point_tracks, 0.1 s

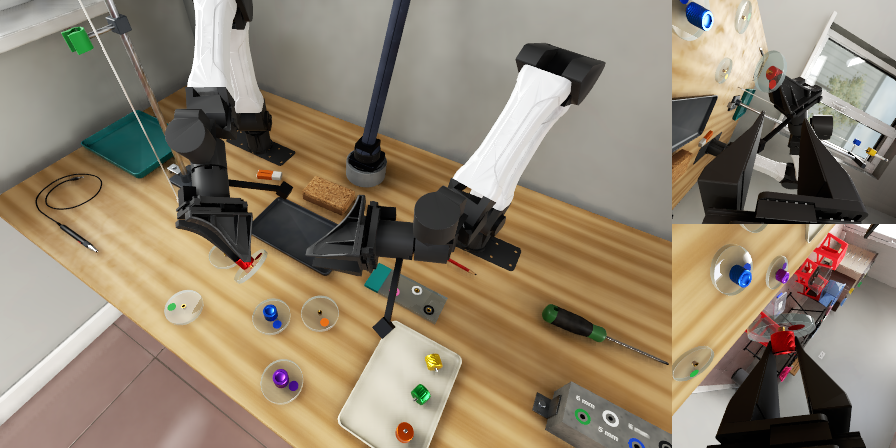R -155 54 602, 14 98 -17, 62 -22 -75, 24. L -30 53 561, -97 -9 23, -17 -44 -88, 42. Camera 634, -1 -64 -77
0: (235.2, 186.2, 0.621)
1: (236.6, 257.4, 0.618)
2: (247.8, 253.4, 0.585)
10: (393.9, 266.2, 0.533)
11: (311.3, 249.9, 0.533)
12: (320.0, 264.1, 0.588)

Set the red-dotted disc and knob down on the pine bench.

0: (227.7, 201.9, 0.609)
1: (226.4, 273.9, 0.609)
2: (239.8, 272.9, 0.590)
10: (405.9, 270.0, 0.536)
11: (322.1, 271.7, 0.529)
12: (331.1, 274.5, 0.588)
